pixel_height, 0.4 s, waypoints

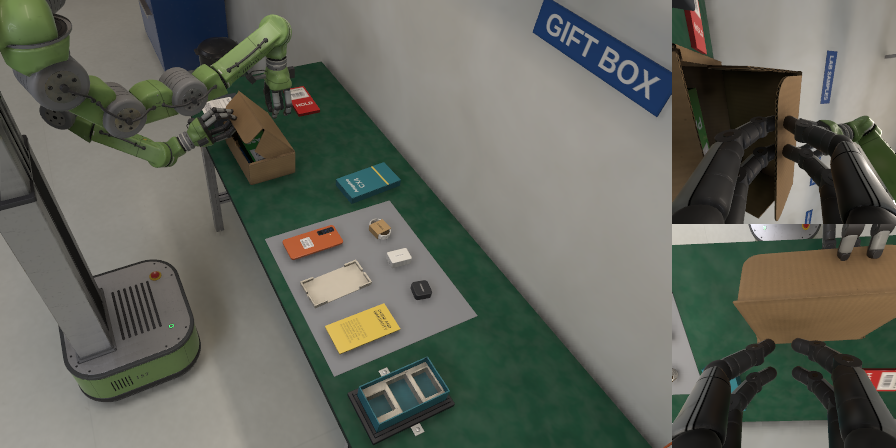R -128 917 1326, 0 100 0, -42 0 91, 17, tips 18 -17 147, 18 16 147, -18 17 146, -18 -17 147. L -276 975 1360, 85 -33 41, -29 -95 -14, 0, tips 18 5 144, 18 -7 145, -18 -8 146, -18 6 143. Base. Camera 1133, 4 73 68, 100 -5 0

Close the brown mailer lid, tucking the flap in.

R277109214500500500501i500500500m500500500r500500500 L233117154499500503500t500496498i500506497m500507497r500494498 B500500500
